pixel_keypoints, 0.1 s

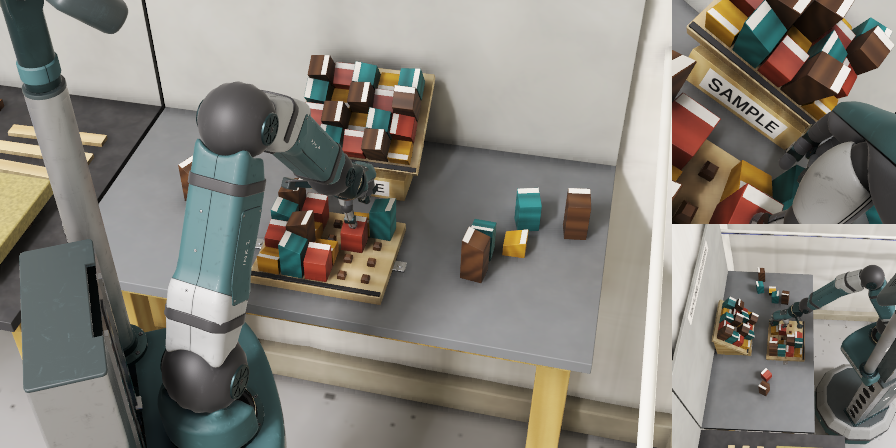R 42 -26 1818, 9 67 73, 41 -69 59, 30, tips 14 16 124, 15 78 125, 6 43 74. Base. Camera 1270, -4 -75 -66

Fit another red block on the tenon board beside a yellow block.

R517411502516498502528465503t502498501i500500500m500500500 B500500500
